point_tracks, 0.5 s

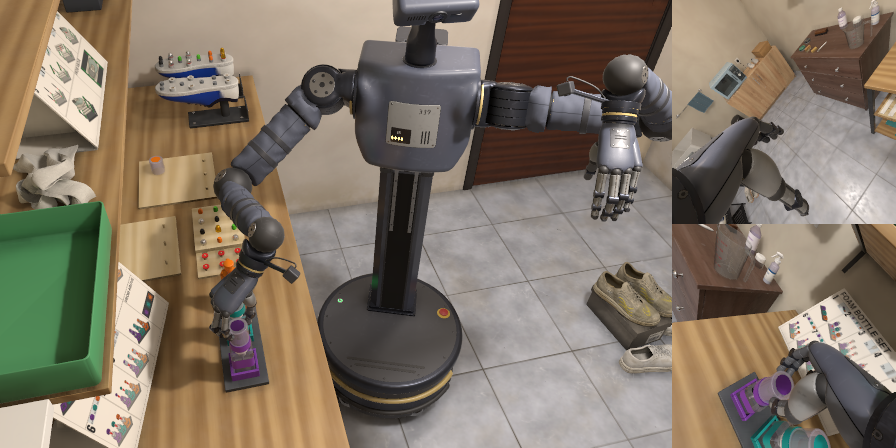R -211 221 1261, -2 75 67, -72 45 -53, 37, tips 15 20 124, 24 71 126, 7 72 125, -10 40 62, -21 40 55. L 493 -58 1123, -1 74 68, 15 -67 73, 96, tips 15 12 123, 21 -106 124, 4 -106 125, -13 -107 122, -28 -104 102. Base. Camera 1184, 1 -74 -68
0: (231.3, 288.4, 1.181)
1: (247.1, 318.8, 1.276)
2: (225.8, 333.1, 1.246)
3: (0.015, 0.020, 0.124)
4: (0.024, 0.071, 0.126)
5: (0.007, 0.072, 0.125)
6: (-0.010, 0.040, 0.062)
7: (-0.021, 0.040, 0.055)
10: (613.4, 140.4, 1.042)
11: (587.7, 174.1, 1.165)
12: (598.0, 212.5, 1.081)
13: (0.015, 0.012, 0.123)
14: (0.021, -0.106, 0.124)
15: (0.004, -0.106, 0.125)
16: (-0.013, -0.107, 0.122)
17: (-0.028, -0.104, 0.102)
base: (0.000, 0.000, 0.000)

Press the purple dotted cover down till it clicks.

0: (230.9, 286.1, 1.176)
1: (244.1, 318.8, 1.267)
2: (228.2, 329.3, 1.245)
3: (0.016, 0.037, 0.121)
4: (0.023, 0.062, 0.124)
5: (0.006, 0.064, 0.123)
6: (-0.010, 0.041, 0.057)
7: (-0.021, 0.040, 0.053)
10: (613.4, 140.4, 1.042)
11: (587.7, 174.1, 1.165)
12: (598.1, 212.4, 1.081)
